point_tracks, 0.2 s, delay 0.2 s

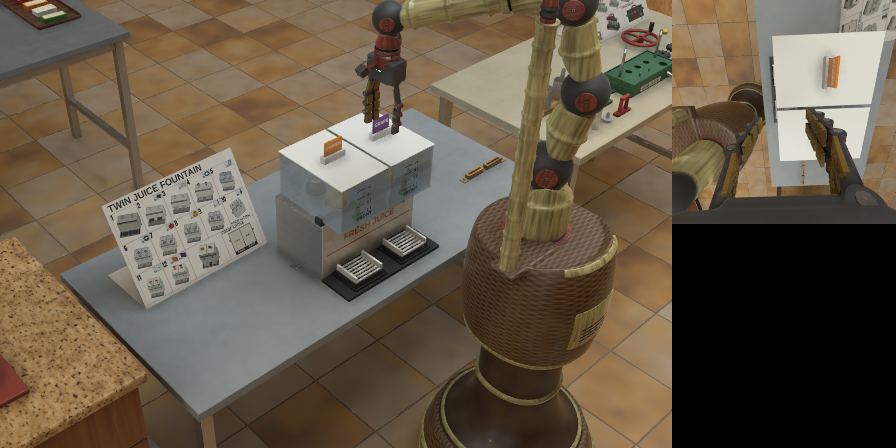R 120 -262 2220, -2 79 61, -67 -46 58, 70. Base. Camera 1616, 1 -79 -61
0: (384.9, 77.1, 2.147)
1: (395.2, 126.6, 2.194)
2: (370.0, 112.5, 2.247)
base: (0.000, 0.000, 0.000)

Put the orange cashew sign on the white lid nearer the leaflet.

done
